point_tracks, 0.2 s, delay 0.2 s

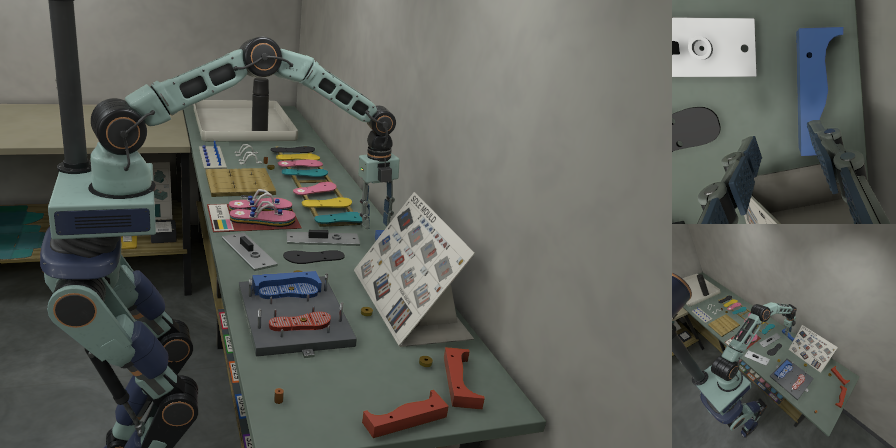R 112 -14 1772, -1 91 42, 94 -14 32, 50. Base. Camera 1559, 8 -91 -41
0: (377.3, 177.5, 1.721)
1: (363.9, 219.8, 1.760)
2: (386.9, 216.4, 1.783)
base: (0.000, 0.000, 0.000)

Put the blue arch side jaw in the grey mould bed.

0: (387.2, 175.6, 1.757)
1: (374.0, 216.3, 1.802)
2: (398.1, 214.7, 1.811)
